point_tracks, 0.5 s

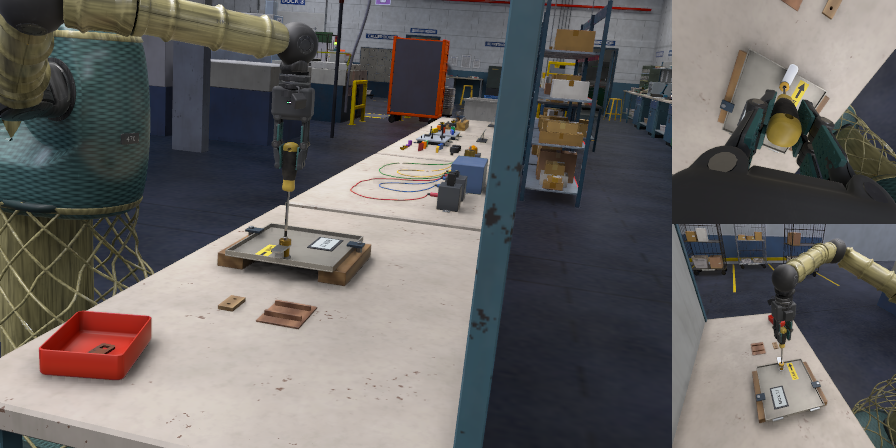R -95 -135 1410, -7 97 23, -99 -9 7, 31. Camera 466, 7 -97 -24
0: (292.5, 99.6, 1.382)
1: (301.4, 159.0, 1.409)
2: (277.3, 157.0, 1.412)

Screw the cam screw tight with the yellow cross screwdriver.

0: (293.0, 101.3, 1.383)
1: (293.1, 161.3, 1.393)
2: (285.9, 158.1, 1.429)
